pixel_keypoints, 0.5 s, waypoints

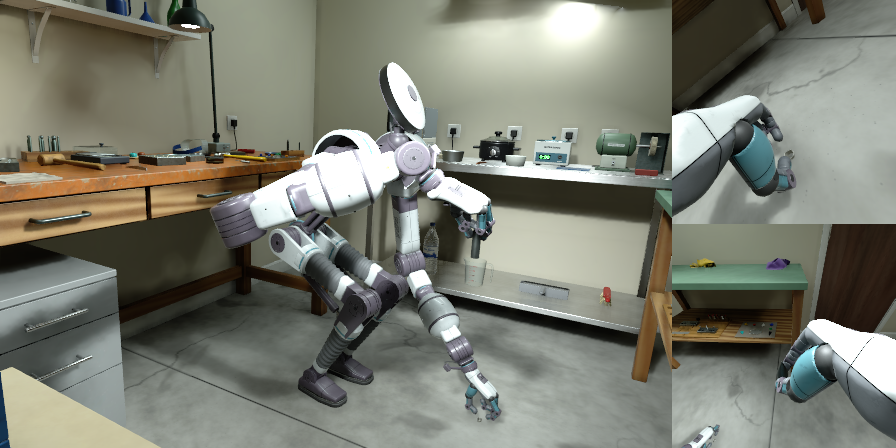R 346 22 1145, 32 76 56, 74 17 -65, 3, tips 21 44 152, 23 79 154, 9 56 79. L 547 722 1724, -2 98 18, -75 -13 65, 17, tips 24 -32 134, 25 -85 135, 9 -55 93. Base. Camera 1069, 4 -98 -21

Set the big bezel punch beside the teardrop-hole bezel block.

R629455500633511498640512502t503525490i504475491m500499501 L644745502639787500645791504t500499499i500501500m500500500 B500500500
